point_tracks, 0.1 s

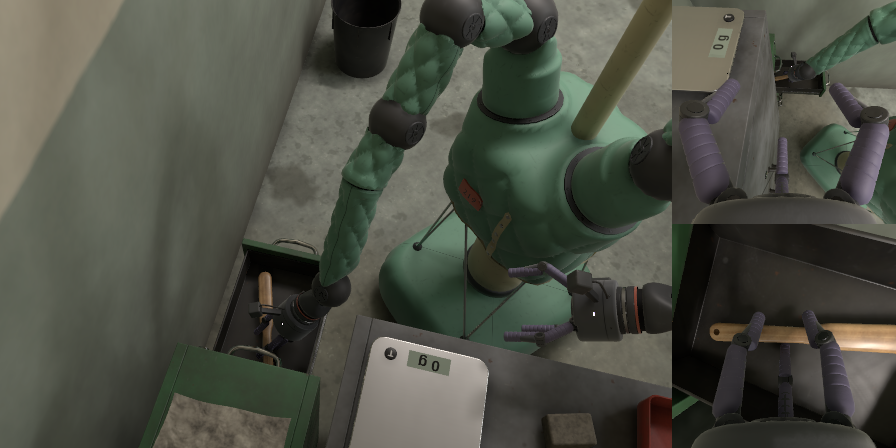R -151 258 1379, -59 55 59, -53 -81 23, 50. L 257 130 932, -87 9 49, -6 -99 8, 102. Camera 1794, 3 -48 -88
0: (295.5, 316.2, 1.308)
1: (273.3, 356.0, 1.371)
2: (257.0, 328.3, 1.388)
10: (598.4, 309.8, 0.873)
11: (507.3, 270.1, 0.937)
12: (514.1, 354.0, 0.927)

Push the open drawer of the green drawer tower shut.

0: (297.5, 312.1, 1.297)
1: (275.2, 352.4, 1.360)
2: (258.7, 324.5, 1.377)
10: (598.5, 309.6, 0.873)
11: (507.4, 269.9, 0.937)
12: (514.1, 353.8, 0.927)
